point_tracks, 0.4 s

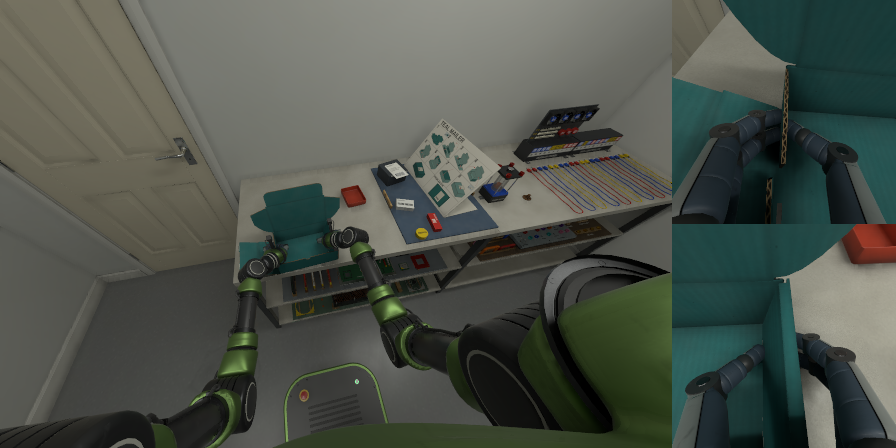R -25 52 998, -11 -8 99, 96 -28 8, 24, tips 0 -28 145, 12 11 149, -12 14 144. L -255 96 963, -21 -22 95, 96 -21 17, 0, tips 0 6 143, 12 -8 145, -12 -8 146. Base. Head -12 52. Camera 844, 0 -62 -79
0: (331.9, 238.6, 0.879)
1: (324.7, 236.0, 0.997)
2: (334.1, 233.3, 1.000)
3: (0.000, -0.028, 0.145)
4: (0.012, 0.011, 0.149)
5: (-0.012, 0.014, 0.144)
10: (274.4, 255.3, 0.849)
11: (277.9, 244.7, 0.964)
12: (273.2, 245.8, 0.961)
13: (0.000, 0.006, 0.143)
14: (0.012, -0.008, 0.145)
15: (-0.012, -0.008, 0.146)
base: (0.000, 0.000, 0.000)
head: (-0.208, 0.906)

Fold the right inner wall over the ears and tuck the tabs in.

0: (333.5, 237.2, 0.882)
1: (326.9, 234.7, 0.998)
2: (331.3, 233.7, 1.001)
3: (0.000, -0.008, 0.139)
4: (0.012, -0.021, 0.131)
5: (-0.012, 0.002, 0.141)
10: (274.9, 258.2, 0.858)
11: (278.9, 246.7, 0.974)
12: (274.1, 247.7, 0.971)
13: (0.000, -0.012, 0.133)
14: (0.012, 0.009, 0.138)
15: (-0.012, 0.008, 0.138)
head: (-0.206, 0.907)
